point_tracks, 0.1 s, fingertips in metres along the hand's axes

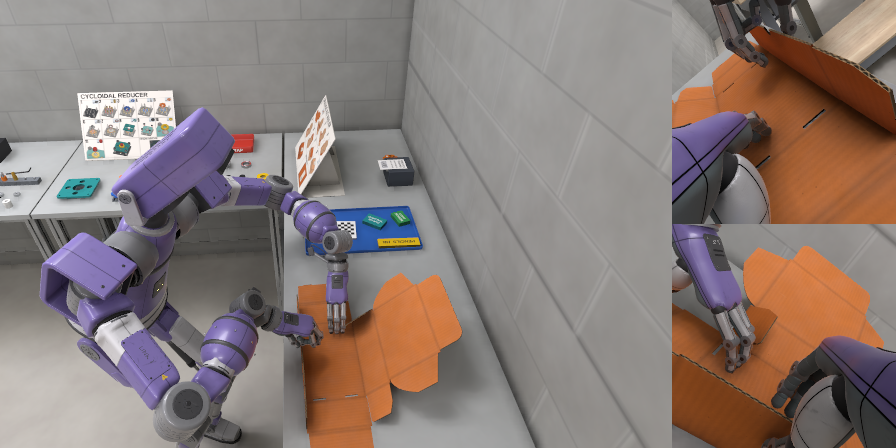R -80 323 1251, 18 76 62, 98 -19 -6, 28, tips 15 22 125, 23 66 126, 6 65 126, -10 40 66. L -8 268 1412, 1 75 66, 0 -66 75, 96, tips 15 36 106, 21 -130 107, 5 -131 107, -12 -131 105. Base. Camera 1093, 0 -78 -62
0: (295.2, 313.1, 1.176)
1: (297.0, 342.6, 1.253)
2: (314.2, 339.4, 1.250)
3 thumb: (0.015, 0.022, 0.125)
4 index: (0.023, 0.066, 0.126)
5 middle: (0.006, 0.065, 0.126)
6 ring: (-0.010, 0.040, 0.066)
10: (331.9, 284.3, 1.332)
11: (332.5, 295.2, 1.455)
12: (332.5, 325.5, 1.369)
13 thumb: (0.015, 0.036, 0.106)
14 index: (0.021, -0.130, 0.107)
15 middle: (0.005, -0.131, 0.107)
16 ring: (-0.012, -0.131, 0.105)
base: (0.000, 0.000, 0.000)

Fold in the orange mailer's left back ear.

0: (298.4, 314.9, 1.176)
1: (295.5, 344.1, 1.251)
2: (311.1, 342.5, 1.252)
3 thumb: (0.015, 0.023, 0.124)
4 index: (0.023, 0.060, 0.126)
5 middle: (0.006, 0.059, 0.126)
6 ring: (-0.010, 0.040, 0.067)
10: (331.0, 287.0, 1.337)
11: (331.5, 295.6, 1.462)
12: (330.7, 326.9, 1.380)
13 thumb: (0.015, 0.037, 0.106)
14 index: (0.022, -0.130, 0.107)
15 middle: (0.011, -0.115, 0.115)
16 ring: (-0.013, -0.131, 0.105)
